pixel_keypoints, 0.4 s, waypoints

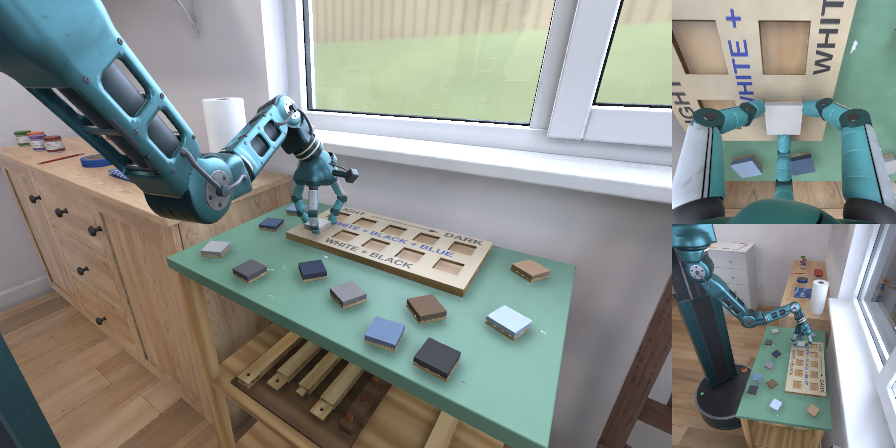R -41 -6 782, 1 91 41, -91 18 -38, 47, tips 0 -33 152, 28 16 152, -25 15 152. Base. Camera 1107, -1 -91 -41

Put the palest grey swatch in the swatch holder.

R479418501495491502466500499t500498500i502501500m498501501 B500500500
